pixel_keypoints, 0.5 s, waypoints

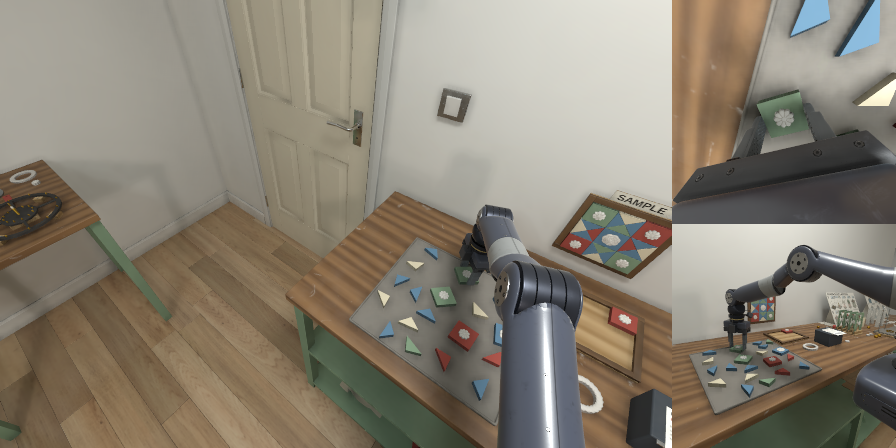R 403 149 914, 1 71 70, -1 70 -71, 57. Base. Camera 771, 0 -72 -70

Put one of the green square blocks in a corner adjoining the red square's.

R649525472631552472639579478 B501500500
